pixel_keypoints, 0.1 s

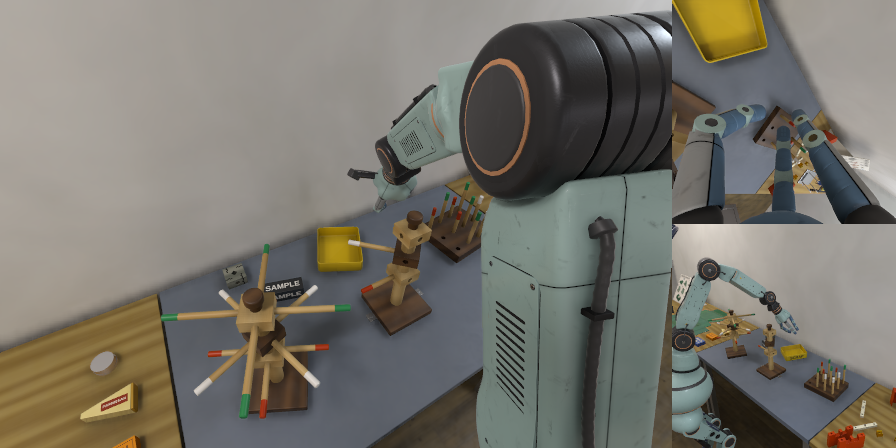R 137 -73 784, 9 21 97, 61 -78 12, 29, tips 0 -32 146, 13 12 156, -16 8 155. Base. Head -29 42. Camera 730, 0 -74 -67

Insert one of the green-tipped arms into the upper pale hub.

R577435516563460520573443514t500500500i500500500m500500500 B500500500 E501500
